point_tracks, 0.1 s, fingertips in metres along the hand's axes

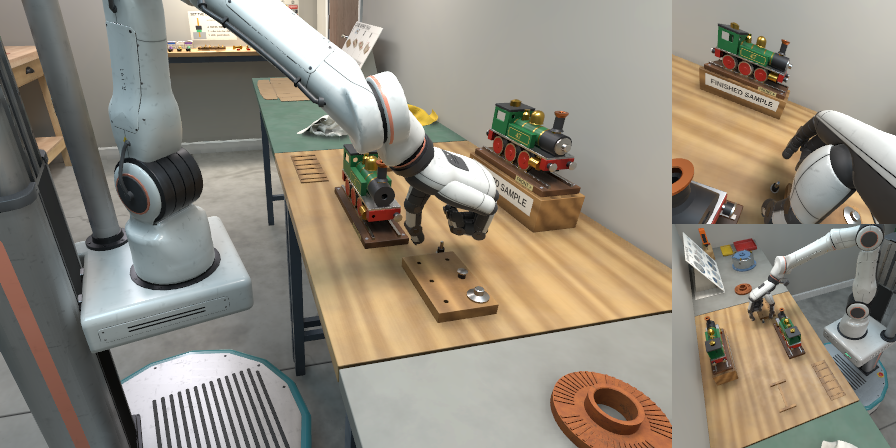R 189 12 734, 5 71 70, 99 -13 6, 47, tips 22 19 176, 22 114 177, 9 62 106, -15 57 94, -30 55 85. Base. Camera 1260, 1 -88 -48
0: (454.9, 175.1, 0.650)
1: (425.6, 232.8, 0.732)
2: (463.7, 227.5, 0.736)
3 thumb: (0.022, 0.019, 0.176)
4 index: (0.022, 0.114, 0.177)
5 middle: (0.009, 0.062, 0.106)
6 ring: (-0.015, 0.057, 0.094)
7 little: (-0.030, 0.055, 0.085)
base: (0.000, 0.000, 0.000)

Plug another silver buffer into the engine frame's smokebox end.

0: (455.2, 183.7, 0.655)
1: (428.0, 238.6, 0.739)
2: (458.4, 235.5, 0.742)
3 thumb: (0.022, 0.028, 0.160)
4 index: (0.023, 0.102, 0.157)
